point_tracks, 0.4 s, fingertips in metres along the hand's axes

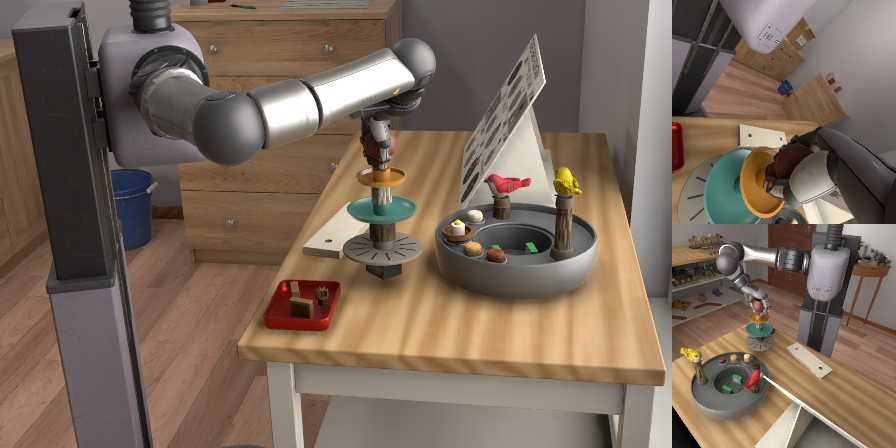R 65 -98 1417, 4 90 43, -35 -39 85, 21, tips 13 23 104, 18 55 104, 4 58 105, -10 53 102. Base. Camera 672, -5 -92 -39
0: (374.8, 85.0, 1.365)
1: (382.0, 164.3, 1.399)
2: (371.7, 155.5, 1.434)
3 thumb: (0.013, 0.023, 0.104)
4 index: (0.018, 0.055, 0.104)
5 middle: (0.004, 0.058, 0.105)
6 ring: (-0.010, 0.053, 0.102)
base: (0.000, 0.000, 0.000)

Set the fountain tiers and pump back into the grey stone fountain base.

0: (402.8, 60.2, 1.333)
1: (406.7, 140.5, 1.373)
2: (403.7, 134.6, 1.397)
3 thumb: (0.013, 0.040, 0.099)
4 index: (0.018, 0.046, 0.102)
5 middle: (0.004, 0.050, 0.103)
